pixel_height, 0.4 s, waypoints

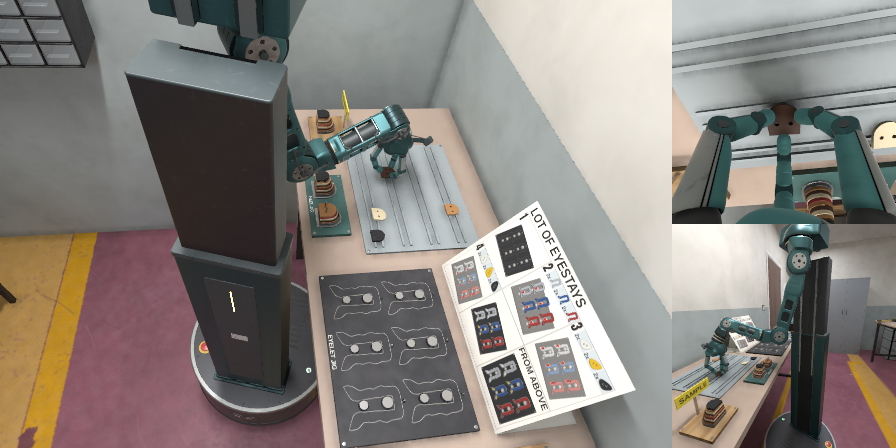R 249 944 931, 0 100 0, -50 0 -86, 29, tips 0 -21 152, 20 12 152, -21 12 152. Base. Camera 979, 8 80 60, 100 -10 0

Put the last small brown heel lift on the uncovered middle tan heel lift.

R355181078500496500485t500509497i489493495m511493495 B500500500
